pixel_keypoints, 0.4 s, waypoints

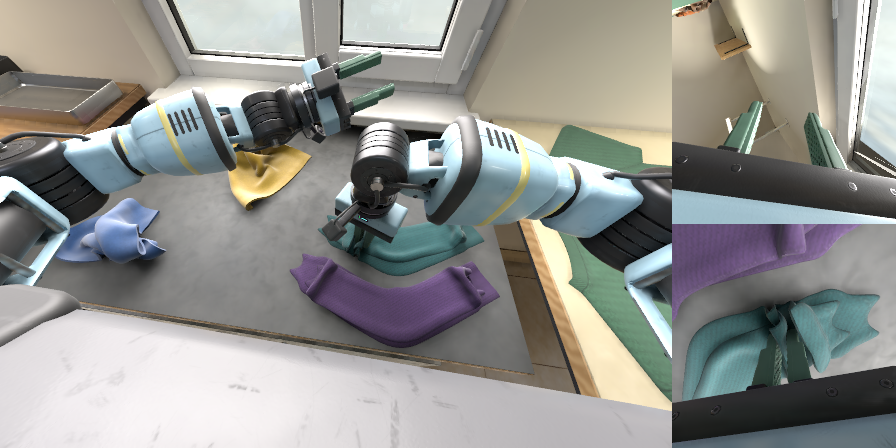R 57 32 462, 0 54 84, -84 -45 29, 8. L 75 -252 380, 94 -35 -4, -35 -94 5, 49. Base. Head 9 57. Camera 589, 0 -54 -84

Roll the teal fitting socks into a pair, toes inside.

R537462476536524478521513483 L477317501 B500500500 E500500
